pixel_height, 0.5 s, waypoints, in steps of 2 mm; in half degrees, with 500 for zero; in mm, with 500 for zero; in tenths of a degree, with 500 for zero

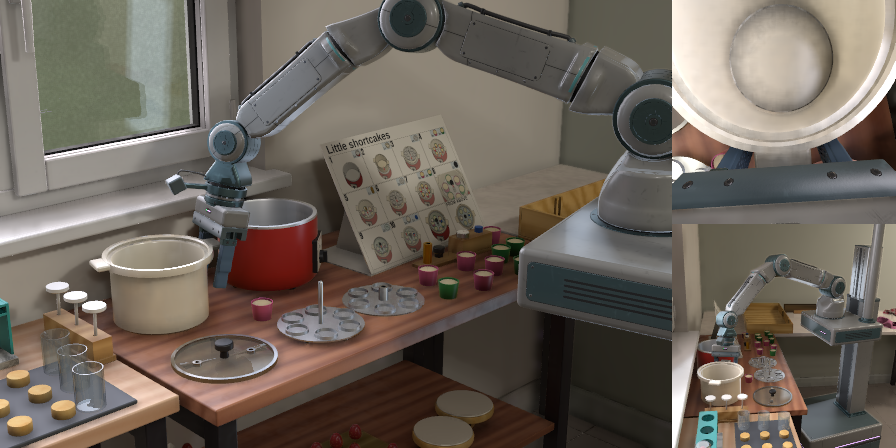R -210 605 1615, -20 97 -14, -52 1 85, 64. Base. Camera 1343, 0 31 95, 100 1 0

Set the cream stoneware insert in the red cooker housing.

R209277366500500500460 B500500500
